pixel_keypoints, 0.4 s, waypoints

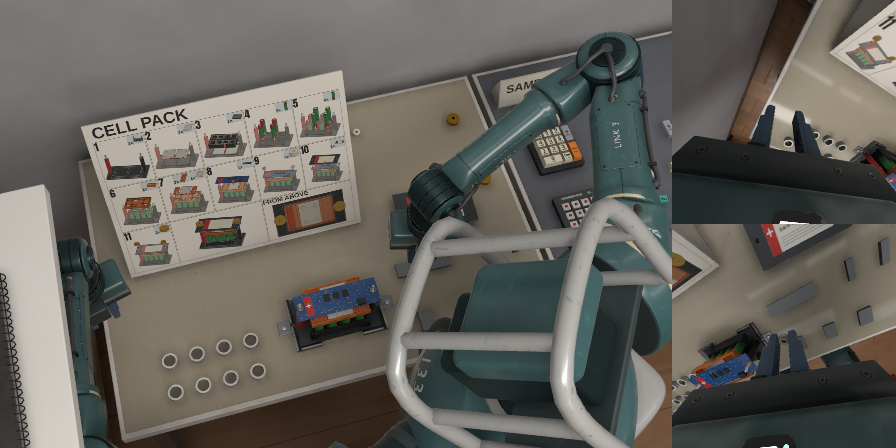R 137 51 1350, -2 44 90, 100 -1 3, 13. L -366 144 1289, -2 45 90, 86 -44 24, 26. Base. Camera 2144, 2 -44 -90

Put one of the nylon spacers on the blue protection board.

R546531472532580473549575475 B500500500
